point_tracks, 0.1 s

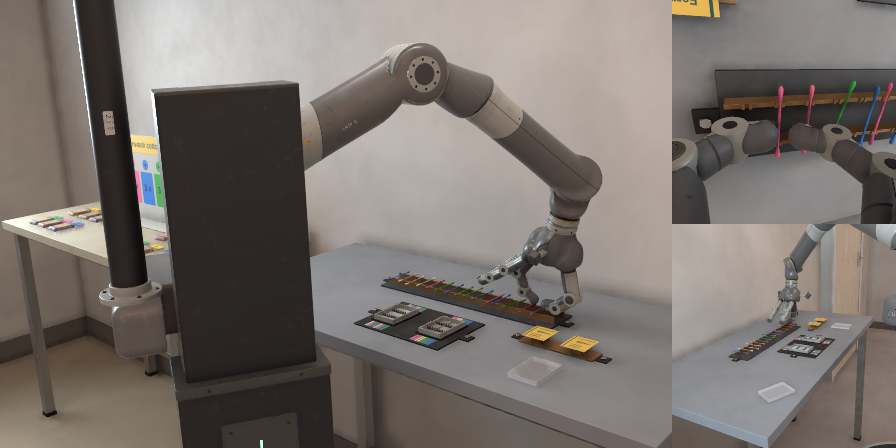R 419 167 1506, -13 90 41, -70 -38 60, 7, tips 0 -17 158, 30 122 159, 0 14 160, -30 125 157. Base. Camera 580, -5 -97 -24
0: (552.8, 252.5, 1.457)
1: (543.6, 306.8, 1.498)
2: (532.2, 300.9, 1.515)
3: (0.000, -0.017, 0.158)
4: (0.030, 0.122, 0.159)
5: (0.000, 0.014, 0.160)
6: (-0.030, 0.125, 0.157)
base: (0.000, 0.000, 0.000)

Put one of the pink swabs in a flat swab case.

0: (552.7, 257.4, 1.459)
1: (543.7, 311.5, 1.501)
2: (532.2, 305.4, 1.517)
4: (0.030, 0.126, 0.155)
6: (-0.030, 0.125, 0.156)
